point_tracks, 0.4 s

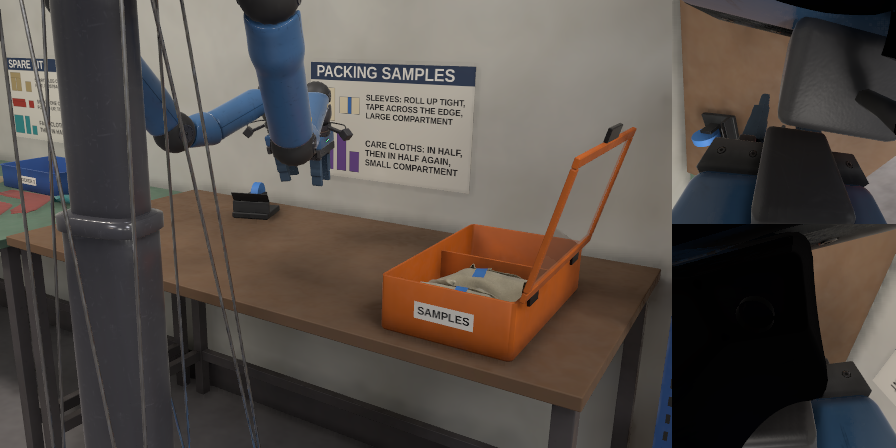R -40 -123 1822, 5 92 40, 38 -39 84, 40. L -128 -138 1860, 19 91 36, -37 41 -84, 40. Base. Camera 560, 0 -96 -27
0: (317.5, 134.1, 1.774)
1: (315.7, 181.0, 1.797)
2: (324.6, 173.7, 1.847)
10: (278.6, 130.7, 1.817)
11: (283.6, 176.6, 1.835)
12: (292.9, 169.0, 1.885)
base: (0.000, 0.000, 0.000)

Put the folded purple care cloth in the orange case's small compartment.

0: (317.5, 134.0, 1.773)
1: (315.8, 180.9, 1.796)
2: (324.7, 173.6, 1.846)
10: (278.7, 130.7, 1.816)
11: (283.6, 176.6, 1.834)
12: (292.9, 169.0, 1.885)
base: (0.024, 0.123, 0.058)
